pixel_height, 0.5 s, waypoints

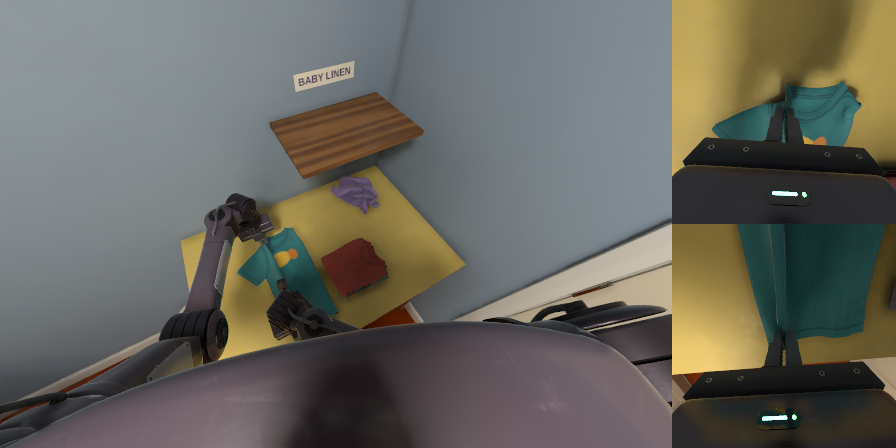R -108 720 113, 0 100 0, 89 0 46, 4. L -265 721 404, 4 100 2, 89 -4 45, 4. Base. Camera 765, 0 83 55, 100 0 0

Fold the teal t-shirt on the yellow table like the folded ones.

R305318086499499500497 L267231085503500493496 B500500500
